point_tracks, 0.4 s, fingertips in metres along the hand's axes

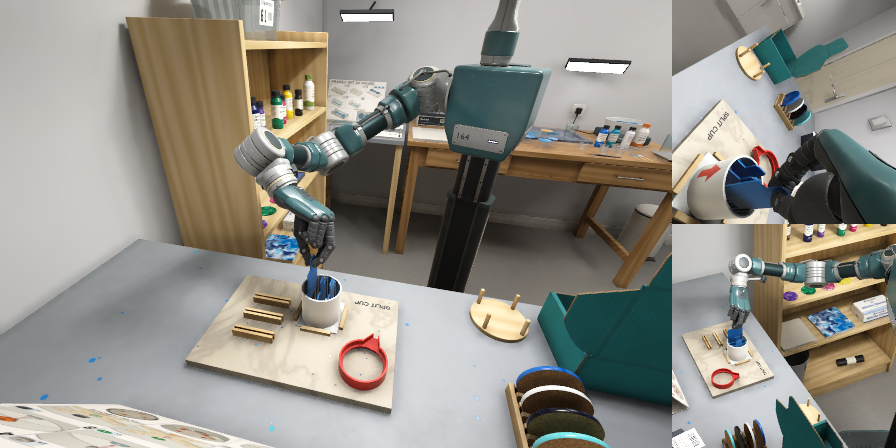R -43 66 579, -3 100 8, 96 5 -28, 0, tips 14 40 124, 23 51 125, 7 53 124, -10 43 56, -22 42 50. Base. Camera 1363, 3 -86 -50
0: (313.6, 193.5, 0.569)
1: (307.0, 257.8, 0.582)
2: (317.1, 258.7, 0.577)
3 thumb: (0.014, 0.040, 0.124)
4 index: (0.023, 0.051, 0.125)
5 middle: (0.007, 0.053, 0.124)
6 ring: (-0.010, 0.043, 0.056)
7 little: (-0.022, 0.042, 0.050)
base: (0.000, 0.000, 0.000)

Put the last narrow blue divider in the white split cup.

0: (302.9, 212.5, 0.595)
1: (306.5, 274.6, 0.603)
2: (316.1, 273.9, 0.597)
3 thumb: (0.017, 0.055, 0.118)
4 index: (0.021, 0.043, 0.122)
5 middle: (0.006, 0.047, 0.121)
